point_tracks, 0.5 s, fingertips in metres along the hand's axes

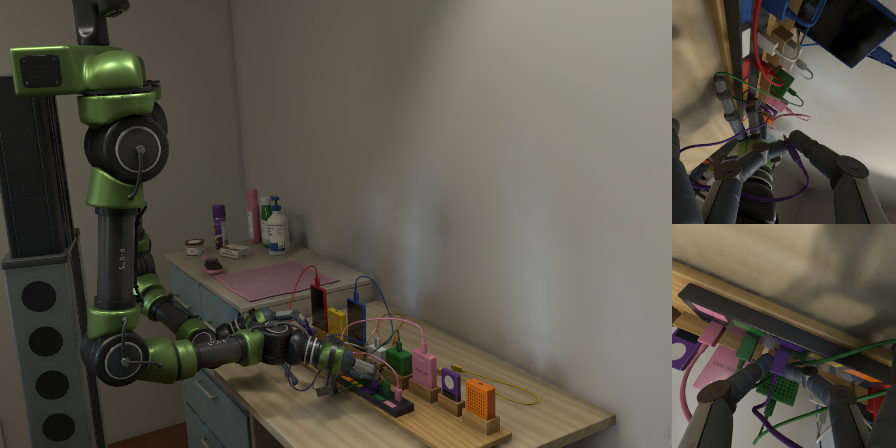R 77 345 1588, 73 51 46, -65 29 70, 57, tips 0 -19 147, 12 104 127, -12 5 142. L -63 256 1646, 97 16 -19, 20 -95 25, 50, tips 0 14 145, 12 -103 128, -12 -3 143. Base. Camera 748, -5 -97 -23
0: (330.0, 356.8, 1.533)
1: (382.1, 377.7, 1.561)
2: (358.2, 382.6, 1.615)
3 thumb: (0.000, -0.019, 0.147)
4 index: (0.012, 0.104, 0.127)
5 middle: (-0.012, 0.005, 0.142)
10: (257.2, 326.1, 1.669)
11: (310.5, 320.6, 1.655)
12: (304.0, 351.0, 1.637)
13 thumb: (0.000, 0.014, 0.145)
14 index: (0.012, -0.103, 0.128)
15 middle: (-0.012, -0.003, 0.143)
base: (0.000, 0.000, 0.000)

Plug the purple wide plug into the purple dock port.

0: (329.9, 362.8, 1.540)
1: (380.8, 382.6, 1.569)
2: (362.7, 387.6, 1.613)
3 thumb: (0.000, 0.009, 0.135)
4 index: (0.012, 0.100, 0.131)
5 middle: (-0.012, -0.015, 0.129)
10: (257.5, 326.1, 1.669)
11: (310.2, 323.8, 1.654)
12: (305.0, 347.9, 1.640)
13 thumb: (0.000, 0.010, 0.145)
15 middle: (-0.012, 0.003, 0.140)
